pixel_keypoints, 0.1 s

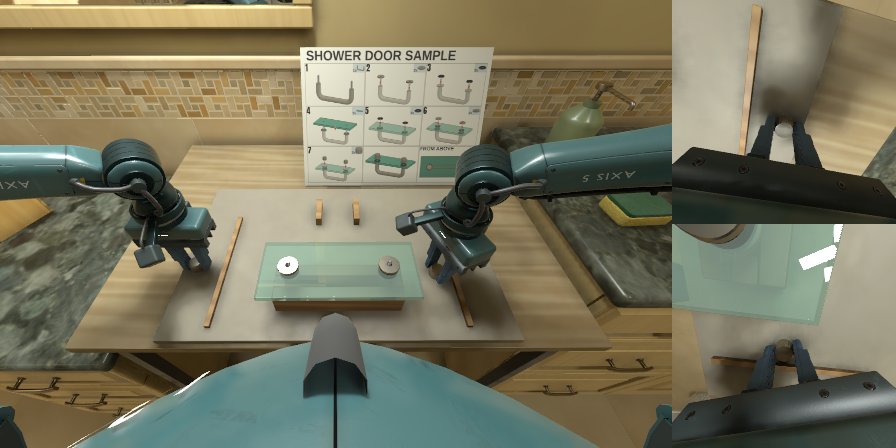R 183 81 495, 1 67 74, -35 -69 63, 26. L -257 70 505, 0 67 74, -100 0 0, 25. Base. Head 0 48. Camera 450, 0 -67 -74

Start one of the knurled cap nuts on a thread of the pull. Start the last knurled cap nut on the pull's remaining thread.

R621499500605578505594554494 L330488500350555500369555500 B500500500
